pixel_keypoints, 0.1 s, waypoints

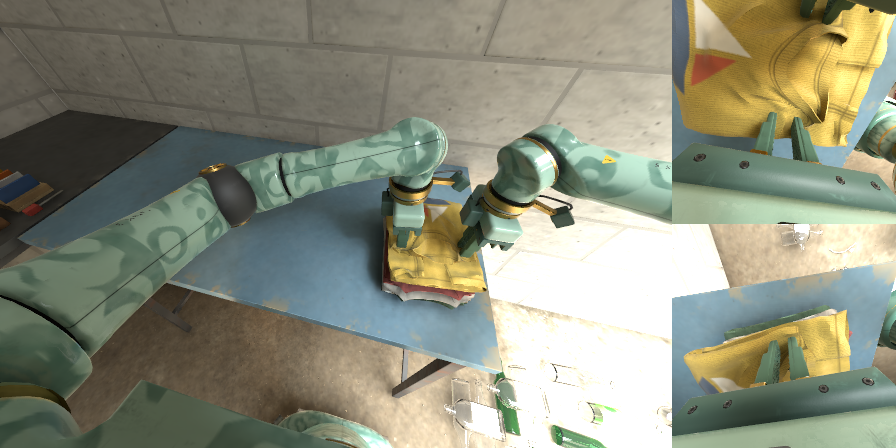R 266 48 481, -4 65 76, -18 74 -65, 13. L 139 26 498, 11 66 75, -16 75 -64, 21. Base. Camera 1299, 0 -65 -76

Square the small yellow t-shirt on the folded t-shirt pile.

R660473502626523506629545497 L571455505564528507564509499 B500500500
